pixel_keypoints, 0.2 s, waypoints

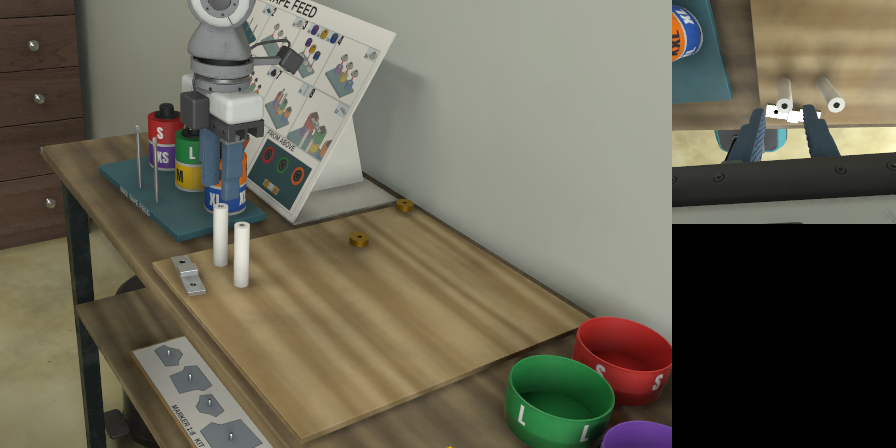R -138 -51 919, -8 89 45, 61 40 -69, 36. Camera 1319, 7 -89 -45

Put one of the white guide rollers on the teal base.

R387305506
